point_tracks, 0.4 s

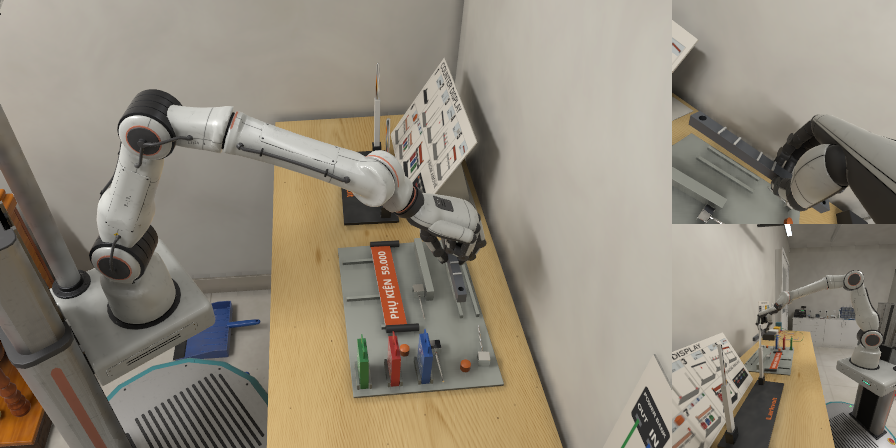R 245 64 1322, 16 71 68, 98 -16 -6, 12, tips 22 49 176, 33 83 178, 9 82 178, -14 60 79, -31 60 72. Base. Camera 1168, -3 -73 -68
0: (448.7, 212.1, 1.240)
1: (443.4, 254.4, 1.323)
2: (458.5, 252.0, 1.321)
3: (0.022, 0.049, 0.176)
4: (0.033, 0.083, 0.178)
5: (0.009, 0.082, 0.178)
6: (-0.014, 0.060, 0.079)
7: (-0.031, 0.060, 0.072)
base: (0.000, 0.000, 0.000)

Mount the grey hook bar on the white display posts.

0: (450.5, 196.8, 1.213)
1: (447.9, 240.5, 1.295)
2: (457.5, 238.9, 1.294)
3: (0.024, 0.077, 0.165)
4: (0.031, 0.070, 0.173)
5: (0.008, 0.070, 0.172)
6: (-0.015, 0.061, 0.079)
7: (-0.031, 0.059, 0.072)
